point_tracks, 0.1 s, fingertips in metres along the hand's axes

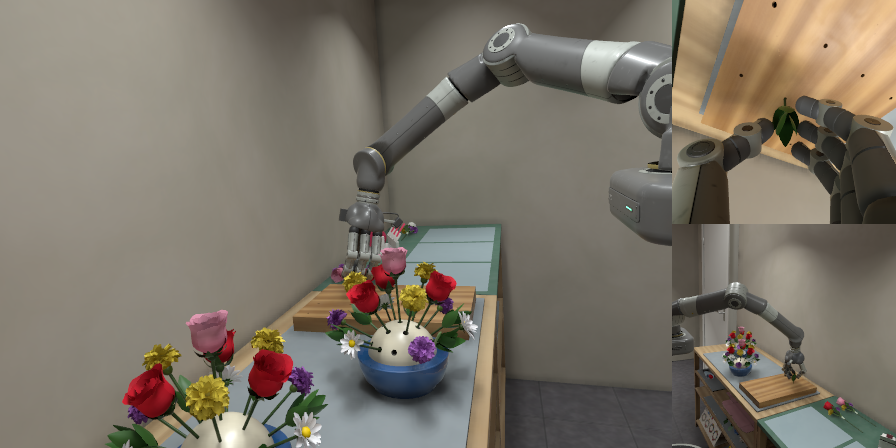R 51 119 1199, -16 98 7, 17 10 -98, 26, tips 0 -24 174, 30 21 177, 0 26 178, -30 21 177. Base. Camera 426, -9 -98 -16
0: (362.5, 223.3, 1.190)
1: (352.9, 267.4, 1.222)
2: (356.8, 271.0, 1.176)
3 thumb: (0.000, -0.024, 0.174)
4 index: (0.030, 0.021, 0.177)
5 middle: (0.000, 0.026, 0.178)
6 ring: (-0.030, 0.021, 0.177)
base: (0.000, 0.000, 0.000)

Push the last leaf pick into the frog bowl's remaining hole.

0: (362.3, 221.4, 1.190)
1: (353.4, 266.2, 1.213)
2: (355.9, 268.5, 1.183)
3 thumb: (0.000, -0.018, 0.172)
4 index: (0.030, 0.019, 0.176)
5 middle: (0.000, 0.016, 0.176)
6 ring: (-0.030, 0.019, 0.176)
